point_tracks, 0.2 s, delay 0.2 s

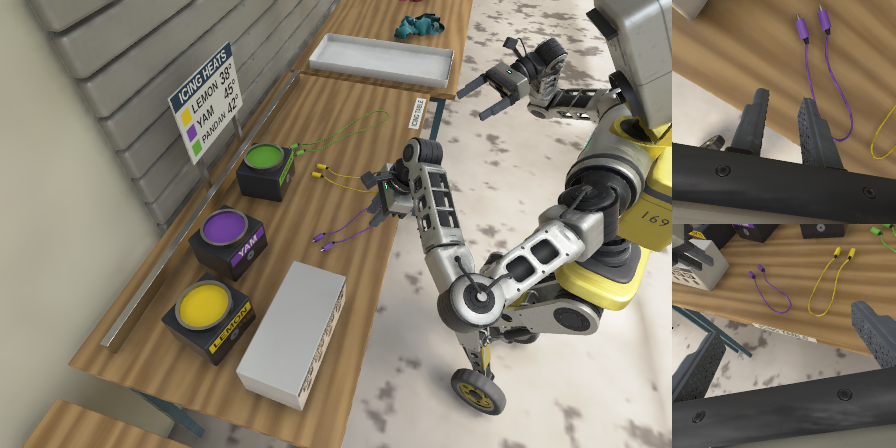R 351 -308 981, -83 51 21, -24 -67 70, 110. L 88 -20 890, -37 54 76, -9 -83 55, 27. Base. Camera 1662, 0 -64 -77
0: (515.1, 75.5, 0.957)
1: (484.6, 115.1, 0.936)
2: (459.8, 92.1, 1.027)
10: (398.5, 182.8, 0.799)
11: (371.4, 206.4, 0.903)
12: (374.3, 223.0, 0.877)
base: (0.000, 0.000, 0.000)

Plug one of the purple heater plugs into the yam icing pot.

0: (515.1, 75.5, 0.957)
1: (484.7, 115.1, 0.936)
2: (459.8, 92.1, 1.027)
10: (368.6, 180.4, 0.917)
11: (342.1, 212.7, 0.990)
12: (352.3, 224.5, 0.965)
